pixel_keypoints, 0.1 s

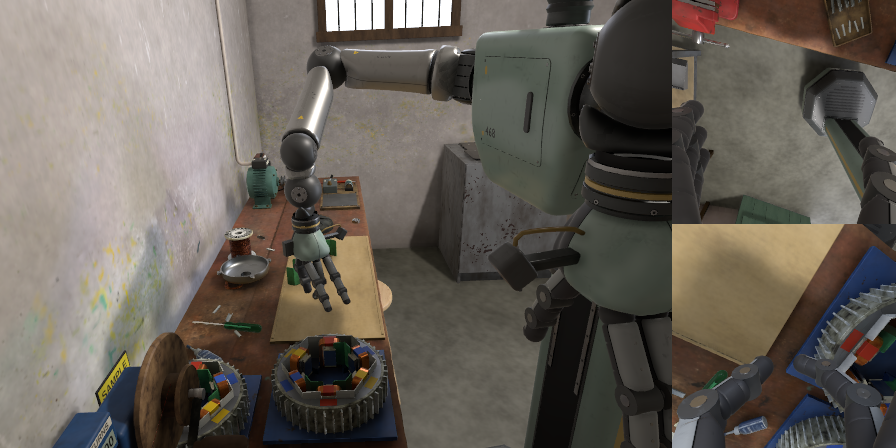R -54 147 989, 6 93 35, 56 26 -78, 17, tips 0 -18 145, 23 103 129, 0 16 146, -23 102 129. L 197 122 338, 4 92 38, -16 -37 91, 126, tips 0 76 145, 23 -74 147, 0 -74 147, -23 -74 147. Base. Camera 649, -4 -92 -38

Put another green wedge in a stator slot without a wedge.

R467512542468578539473588538t500500500i500500500m500500500r500500500 L784524502699652501835854501 B500500500
